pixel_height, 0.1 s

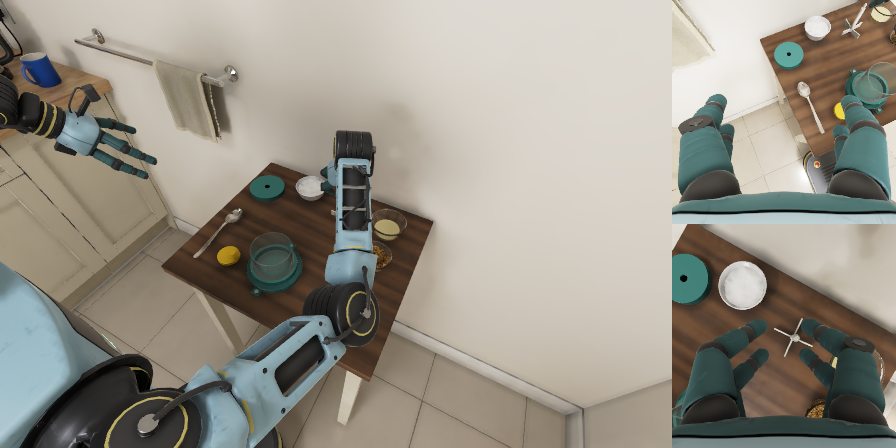R 34 540 611, -4 86 51, 100 2 6, 33, tips 19 -24 131, 19 25 131, -19 25 131, -19 -26 131. L -420 416 563, 51 73 45, 63 3 -78, 112, tips 19 66 131, 19 -66 131, -19 -66 131, -19 66 131. Base. Camera 679, 3 75 66, 100 -3 0

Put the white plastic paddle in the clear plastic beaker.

R347182131502500498498t500499500i500500501m500500501r500500501 L134150263500500500500
